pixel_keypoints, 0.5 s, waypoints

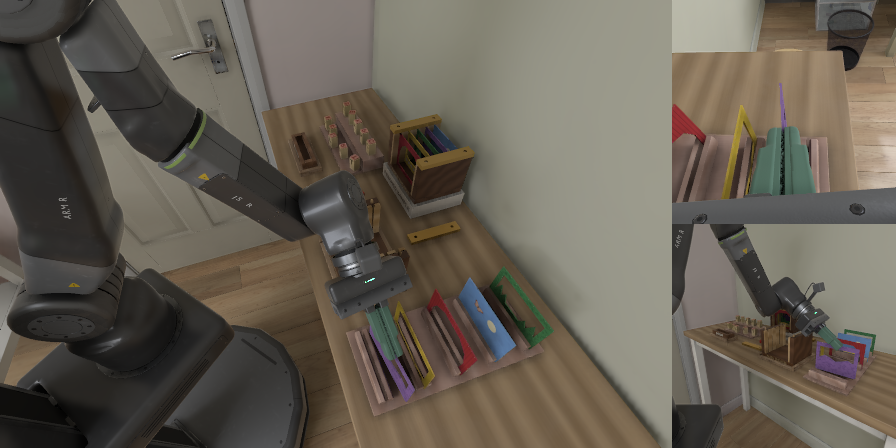R 79 178 442, 36 93 0, -91 35 -21, 1. Camera 576, -6 -63 -78

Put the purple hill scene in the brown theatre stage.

R523476365562606363551614365
